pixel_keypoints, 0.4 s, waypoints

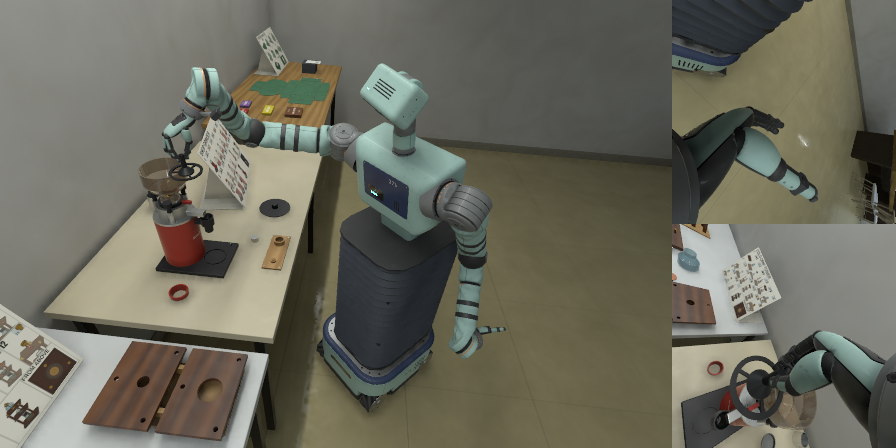R -417 -183 965, -4 79 62, -88 27 -40, 6, tips 12 30 105, 17 49 106, 4 48 105. L 567 376 1272, 98 -15 16, 12 -28 -95, 81, tips 13 10 103, 18 -89 104, 3 -90 105. Base. Camera 1633, 5 -78 -62

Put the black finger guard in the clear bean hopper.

R310314531326377526319378531t503518493i499487495m500494497 L626664500664655500649655500 B499500500
